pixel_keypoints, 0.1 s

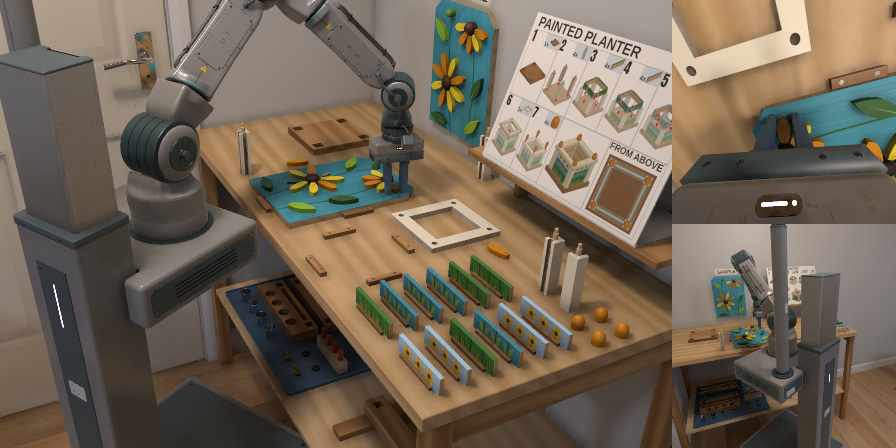R 131 -80 1635, 1 88 48, -96 14 -24, 23. Base. Camera 739, -1 -88 -48

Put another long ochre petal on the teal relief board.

R559371500568444501547447499 B500500500
